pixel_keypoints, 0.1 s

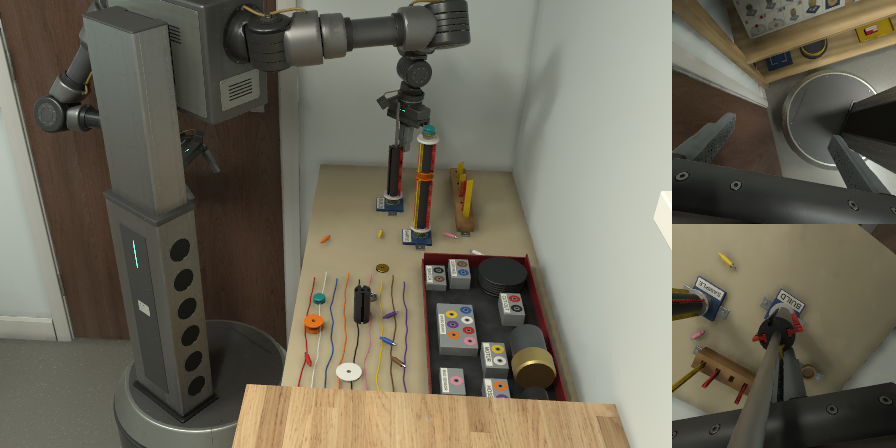R 183 -207 1973, -7 88 48, -66 -40 63, 3. L -375 -119 2078, 45 76 48, -49 65 -58, 110. Base. Camera 1814, 1 -85 -53

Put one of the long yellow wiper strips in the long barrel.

R572320500571387498563381502 L343384500 B500500500
